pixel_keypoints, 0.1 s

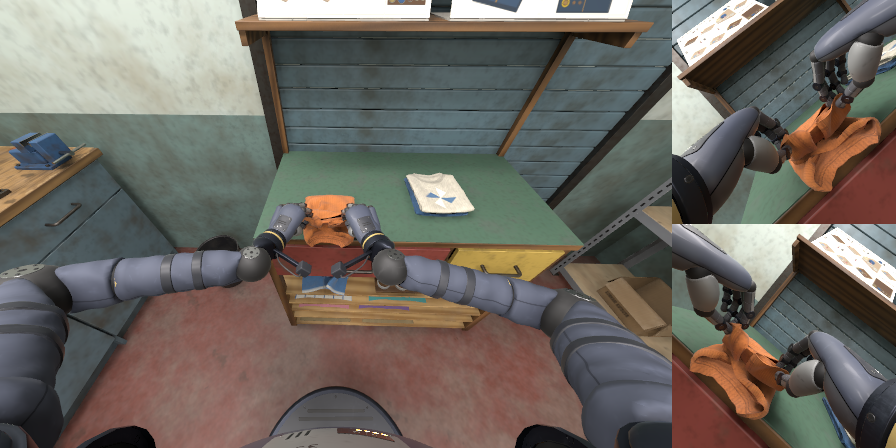R 33 -7 636, -18 2 98, -26 -97 -3, 1, tips 16 41 123, 21 56 125, 4 57 125, -12 52 121, -28 54 109. L -85 -9 642, 21 3 98, -29 96 4, 0, tips 16 -44 121, 22 -59 125, 4 -56 124, -13 -53 122, -28 -56 109. Base. Head 0 47. Camera 1332, 0 -68 -73

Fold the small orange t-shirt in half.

R523501510511502508510495507t500502499i500497499m500498499r500500500 L452500510469503509471493507t501493497i499509497m500501500r500500500 B500500500
